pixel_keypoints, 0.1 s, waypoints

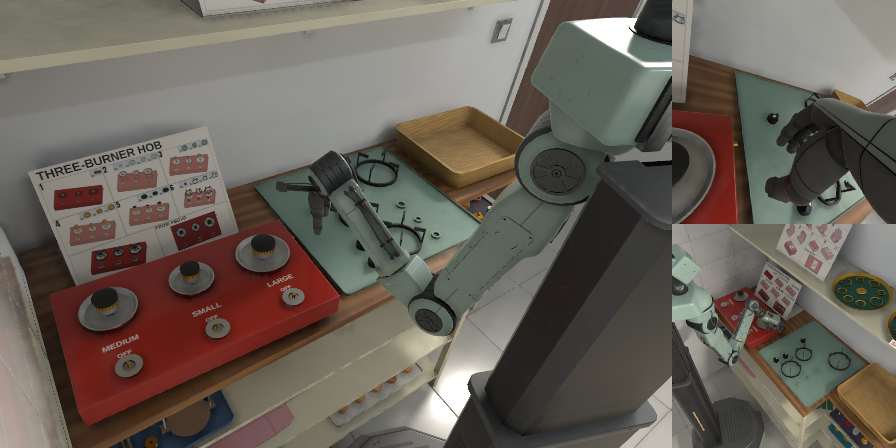R -41 -13 1166, -9 74 67, 8 -66 75, 50, tips 19 22 149, 31 91 150, 8 91 150, -13 48 80. Base. Camera 909, 9 -75 -65

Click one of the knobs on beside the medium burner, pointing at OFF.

R495429522488498524495475517t500500500i500500500m500499500r500500501 B500500501
